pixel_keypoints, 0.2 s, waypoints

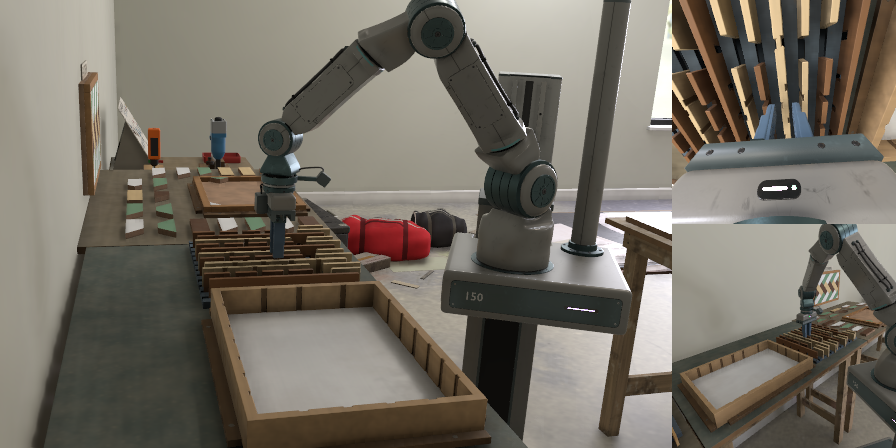R -118 50 1455, -6 96 27, 25 27 -93, 23. Base. Camera 502, 5 -96 -26

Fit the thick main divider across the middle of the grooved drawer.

R442458502438541501442551501 B500500500
